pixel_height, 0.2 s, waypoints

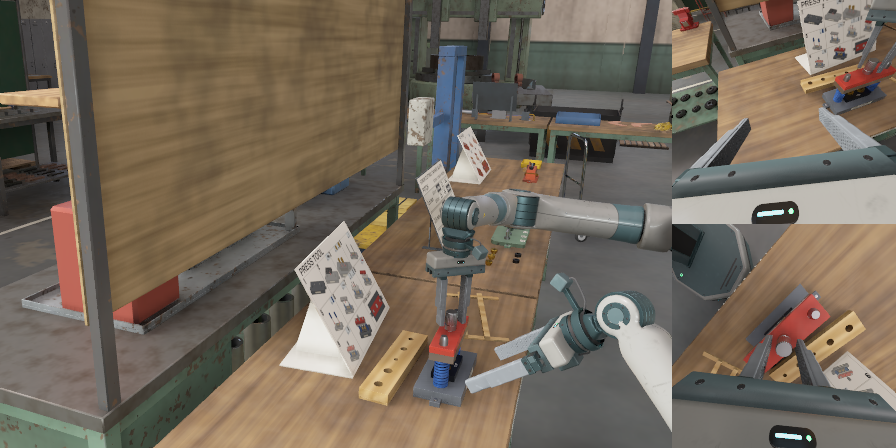R 285 637 1332, 0 100 0, -96 0 -28, 44. L 286 564 981, -64 63 44, 56 0 83, 128. Base. Camera 798, 1 29 96, 100 -2 0

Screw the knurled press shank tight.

R450317160500432500500 B500500500
